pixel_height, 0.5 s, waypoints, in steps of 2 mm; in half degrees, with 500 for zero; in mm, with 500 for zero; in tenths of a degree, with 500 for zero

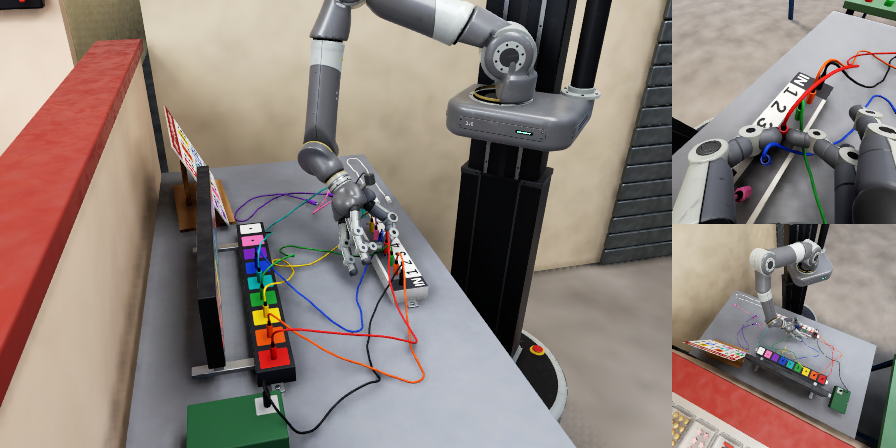R 108 674 1117, 56 62 -55, -71 3 -70, 4, tips 0 -15 159, 30 94 177, 0 12 161, -30 95 176. Base. Camera 1535, -1 48 88, 100 1 0

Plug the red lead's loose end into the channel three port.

R384247429500499500496t500520487i500500500m500469477r500499500 B500500500
